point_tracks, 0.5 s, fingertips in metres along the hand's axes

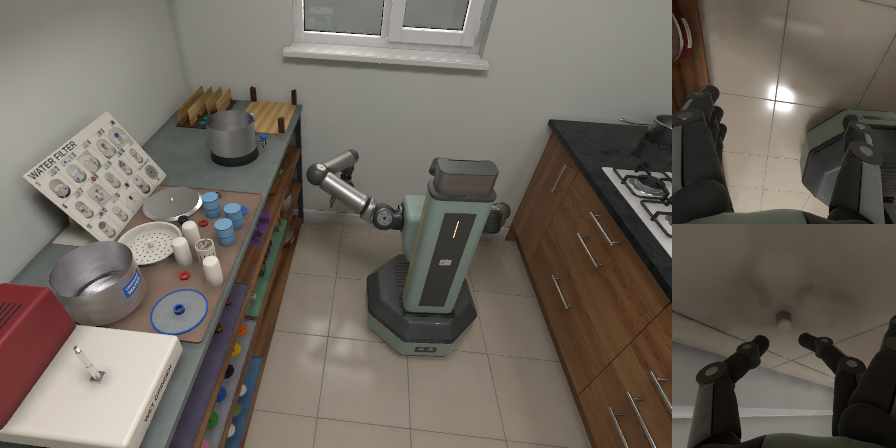R 550 124 2441, -33 48 81, -71 45 -55, 31, tips 0 -26 145, 23 102 129, 0 24 147, -23 103 129. L 47 -117 2117, -4 75 66, 100 4 1, 126, tips 0 76 145, 23 -74 147, 0 -74 147, -23 -74 147. Base. Camera 1723, 3 -75 -66
0: (430.8, 233.8, 2.343)
1: (423.1, 240.4, 2.455)
2: (418.4, 244.2, 2.427)
3 thumb: (0.000, -0.026, 0.145)
4 index: (0.023, 0.102, 0.129)
5 middle: (0.000, 0.024, 0.147)
6 ring: (-0.023, 0.103, 0.129)
10: (344.7, 184.3, 2.038)
11: (356.6, 202.6, 2.118)
12: (330.4, 201.5, 2.116)
13 thumb: (0.000, 0.076, 0.145)
14 index: (0.023, -0.074, 0.147)
15 middle: (0.000, -0.074, 0.147)
16 ring: (-0.023, -0.074, 0.147)
base: (0.000, 0.000, 0.000)

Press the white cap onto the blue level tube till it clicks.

0: (430.4, 236.9, 2.359)
1: (422.8, 243.4, 2.471)
2: (418.1, 247.1, 2.442)
3 thumb: (0.000, -0.025, 0.145)
5 middle: (0.000, 0.023, 0.147)
